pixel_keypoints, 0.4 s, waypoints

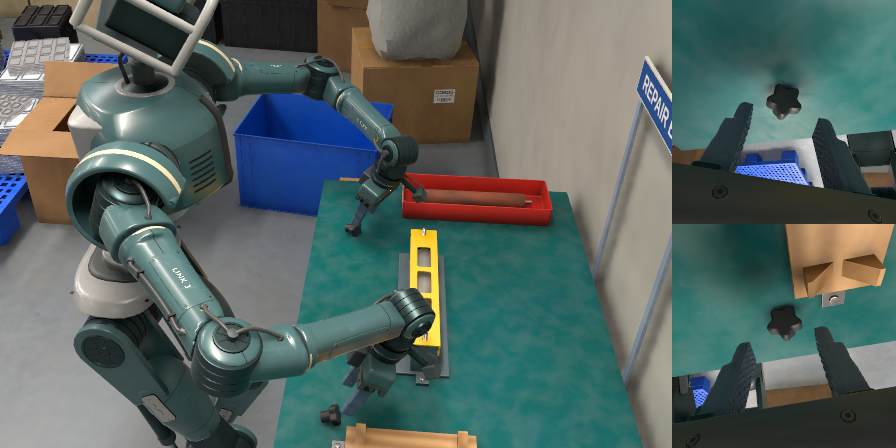R 23 286 1235, -43 72 54, -3 59 -81, 52. L 65 -23 1665, -32 61 72, -58 48 -66, 52. Base. Camera 1827, 0 -81 -59

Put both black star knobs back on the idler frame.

R532718523501757522499806523 L537455524510516523527493522 B500500500
